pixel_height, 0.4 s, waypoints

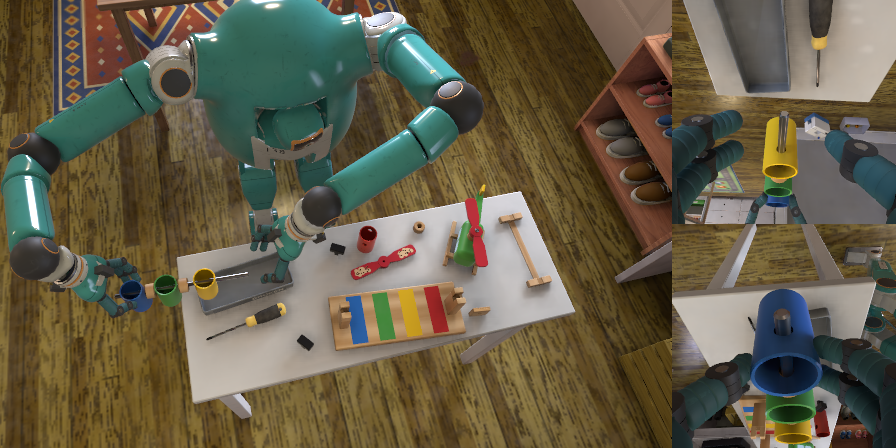R -368 1023 337, 37 93 7, -20 1 98, 36, tips 0 -27 145, 12 26 146, -12 26 146. L -98 1000 401, -50 86 -12, 23 0 -97, 56, tips 0 37 145, 12 -36 147, -12 -36 147. Base. Camera 1238, 5 90 44, 100 -6 0

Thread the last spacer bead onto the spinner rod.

R132290217500500499485t500535484i500475492m500471488 L265259243501500499495t500496500i500504500m500504500
